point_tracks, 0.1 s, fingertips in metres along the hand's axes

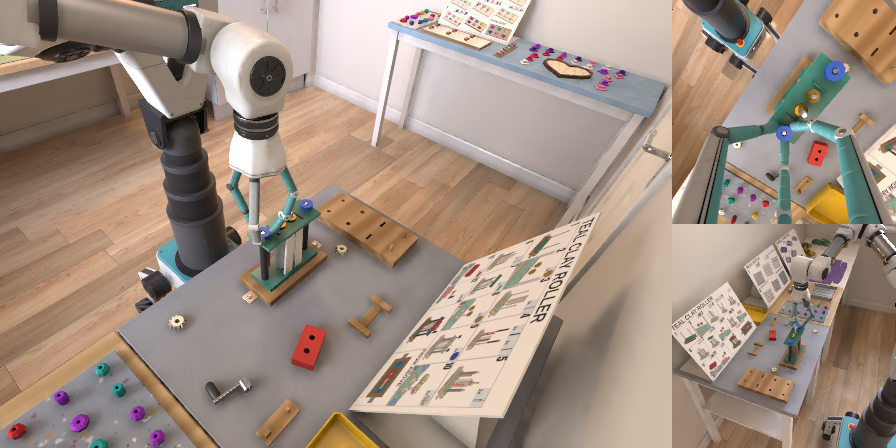R -128 15 668, -10 72 69, 84 43 -33, 20, tips 0 -16 199, 15 8 199, -13 9 199. Base. Camera 637, 10 -72 -69
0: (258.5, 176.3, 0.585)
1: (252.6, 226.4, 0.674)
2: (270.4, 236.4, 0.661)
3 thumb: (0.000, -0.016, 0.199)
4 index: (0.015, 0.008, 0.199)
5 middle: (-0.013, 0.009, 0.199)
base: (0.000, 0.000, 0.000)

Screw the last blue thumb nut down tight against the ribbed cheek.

0: (258.9, 175.8, 0.584)
1: (259.2, 226.4, 0.674)
2: (264.0, 235.7, 0.660)
3 thumb: (0.000, -0.003, 0.195)
4 index: (-0.001, 0.000, 0.193)
5 middle: (0.001, 0.000, 0.193)
